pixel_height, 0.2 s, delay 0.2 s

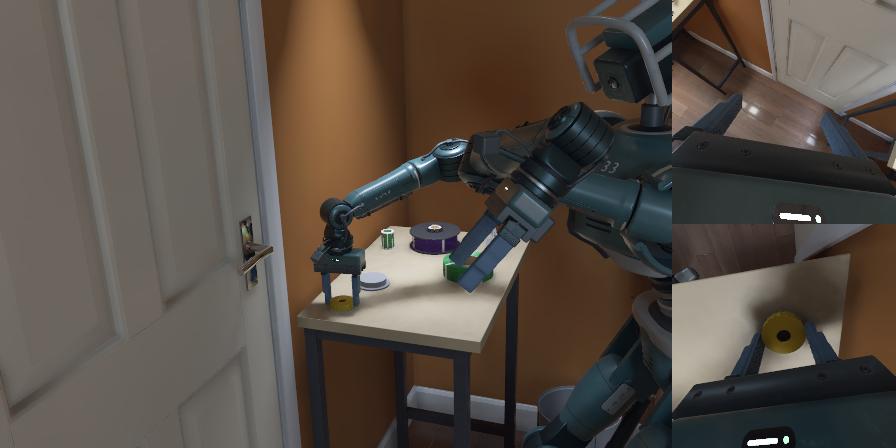R -29 702 1521, 0 100 -1, -95 1 32, 57. L 139 348 828, -66 74 -6, 7 14 99, 110. Base. Camera 719, -2 32 95, 100 6 0

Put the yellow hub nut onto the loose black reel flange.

R341276071500496500490 B500500500
